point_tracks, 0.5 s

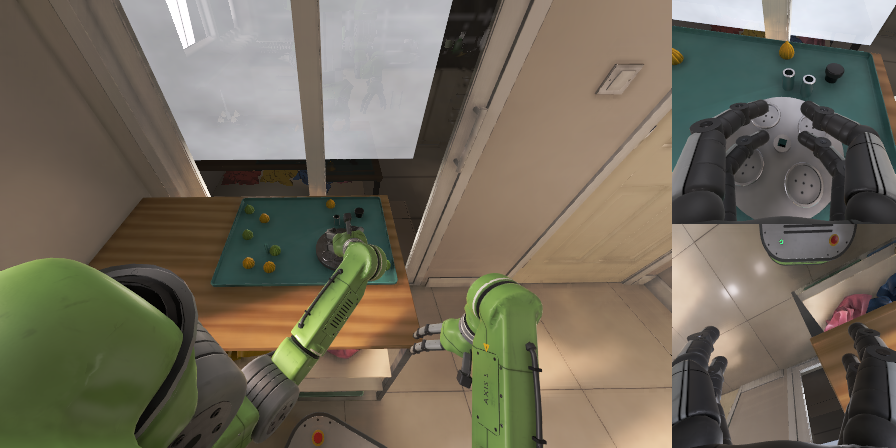R 252 298 557, 0 70 72, -91 -30 29, 126, tips 18 -74 147, 18 74 147, -18 74 147, -18 -74 147. L 20 35 787, -17 -19 97, 98 -15 14, 32, tips 18 24 146, 18 -24 146, -18 -24 146, -18 24 146. Base. Head 25 46. Camera 667, 0 -70 -72
0: (467.9, 335.9, 0.471)
1: (482.6, 371.5, 0.536)
2: (414.8, 341.4, 0.579)
3: (0.018, -0.074, 0.147)
4: (0.018, 0.074, 0.147)
5: (-0.018, 0.074, 0.147)
6: (-0.018, -0.074, 0.147)
10: (349.9, 244.5, 0.671)
11: (349.2, 232.7, 0.791)
12: (333.2, 235.2, 0.783)
13: (0.018, 0.024, 0.146)
14: (0.018, -0.024, 0.146)
15: (-0.018, -0.024, 0.146)
16: (-0.018, 0.024, 0.146)
base: (0.000, 0.000, 0.000)
head: (0.436, 0.799)

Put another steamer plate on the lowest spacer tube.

0: (468.0, 336.1, 0.471)
1: (482.7, 371.6, 0.535)
2: (414.8, 341.5, 0.578)
10: (349.2, 244.2, 0.671)
11: (348.6, 232.5, 0.791)
12: (332.6, 234.9, 0.783)
15: (-0.018, -0.024, 0.147)
16: (-0.018, 0.024, 0.147)
head: (0.434, 0.799)
